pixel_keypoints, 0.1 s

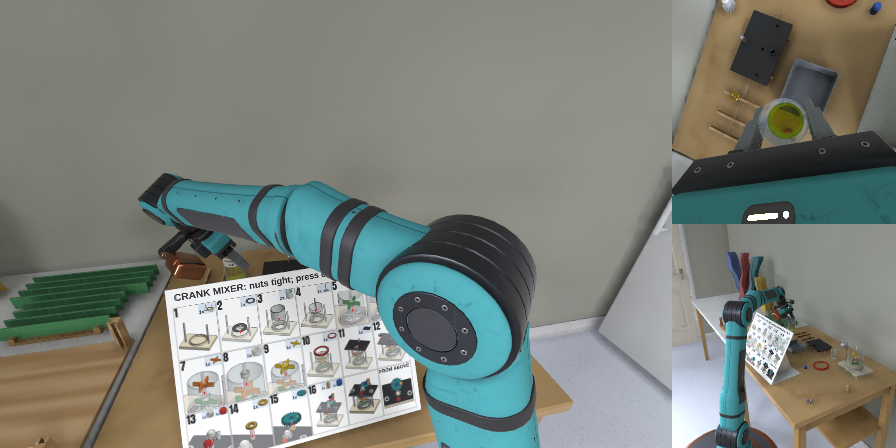R -246 89 753, 36 61 70, 69 33 -64, 51. Base. Camera 1393, -1 -88 -47

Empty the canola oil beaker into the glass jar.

R397483580423521559430535562 B500500500
